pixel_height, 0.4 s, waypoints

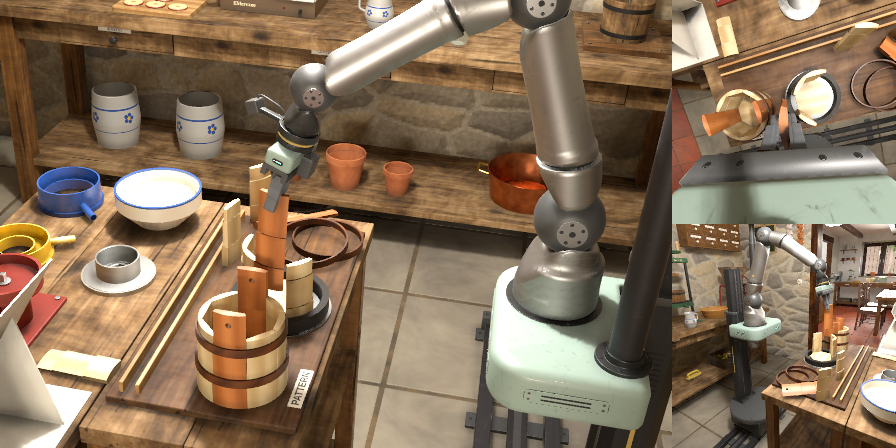R -75 743 1343, -28 96 7, 37 4 93, 11. Base. Camera 1042, 2 50 86, 100 -4 0

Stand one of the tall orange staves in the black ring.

R269228235503480495489 B500500500
